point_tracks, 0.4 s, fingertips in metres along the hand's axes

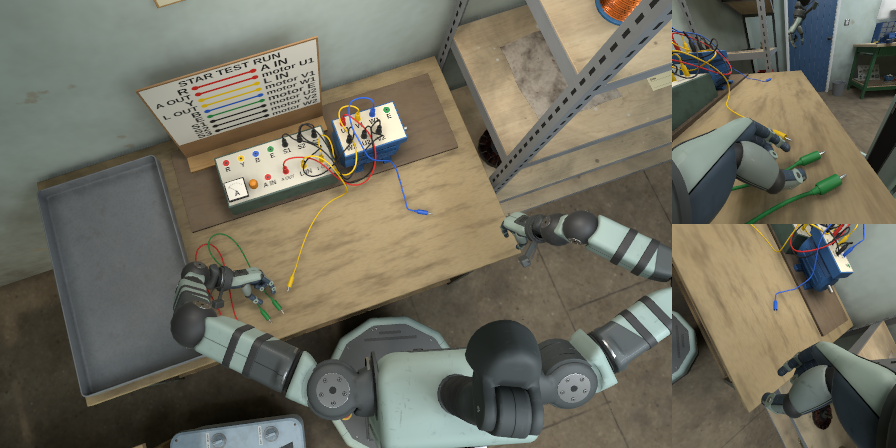R 442 40 1324, 18 49 85, -55 -67 50, 17, tips 13 18 105, 13 60 106, 5 36 62, -8 34 55. L -187 192 1411, 46 68 56, -76 63 -14, 17, tips 13 -19 105, 13 -60 106, 5 -37 63, -8 -34 56. Base. Camera 2268, 0 -24 -97
0: (516.9, 214.9, 1.221)
1: (516.9, 244.1, 1.314)
2: (506.3, 233.9, 1.333)
3 thumb: (0.013, 0.018, 0.105)
4 index: (0.013, 0.060, 0.106)
5 middle: (0.005, 0.036, 0.062)
6 ring: (-0.008, 0.034, 0.055)
10: (239.7, 266.0, 1.344)
11: (259.5, 299.3, 1.409)
12: (270.5, 290.2, 1.414)
13 thumb: (0.013, -0.019, 0.105)
14 index: (0.013, -0.060, 0.106)
15 middle: (0.005, -0.037, 0.063)
16 ring: (-0.008, -0.034, 0.056)
base: (0.000, 0.000, 0.000)

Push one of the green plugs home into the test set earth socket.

0: (516.8, 214.7, 1.221)
1: (516.8, 244.0, 1.314)
2: (506.2, 233.8, 1.333)
3 thumb: (0.013, 0.019, 0.105)
5 middle: (0.004, 0.036, 0.063)
6 ring: (-0.008, 0.033, 0.056)
10: (240.4, 265.6, 1.343)
11: (260.3, 298.8, 1.408)
12: (271.2, 289.8, 1.413)
13 thumb: (0.013, -0.018, 0.105)
14 index: (0.013, -0.060, 0.105)
16 ring: (-0.008, -0.034, 0.055)
